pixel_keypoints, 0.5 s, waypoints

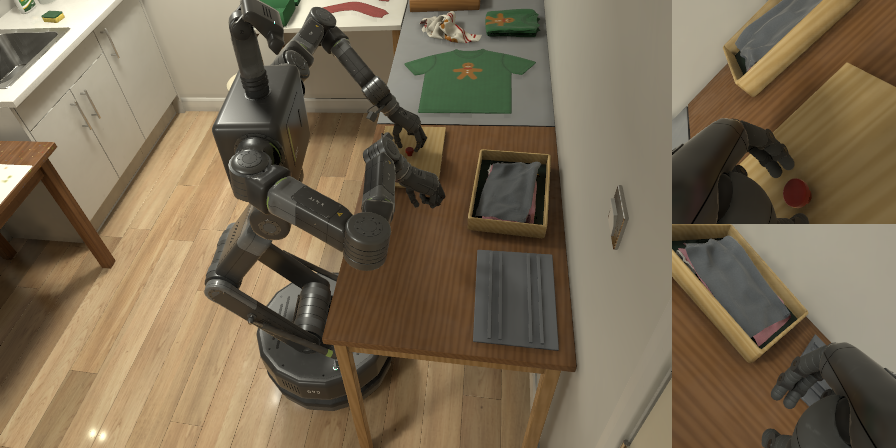R 242 -59 1516, 13 69 72, 99 -9 -10, 27, tips 15 26 124, 24 67 125, 6 68 125, -10 40 66, -21 39 60. L 243 -261 1850, 13 68 72, -92 -18 34, 42, tips 15 -18 124, 24 -75 125, 6 -76 125, -10 -40 66, -22 -39 59. Base. Camera 1232, -14 -68 -72

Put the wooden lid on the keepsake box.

R586417500576468500596465500t500500500i500501500r500500500l500500500 L570344506564387505579389507t500494500i500504500m500504500r500500500l500500500 B500500500
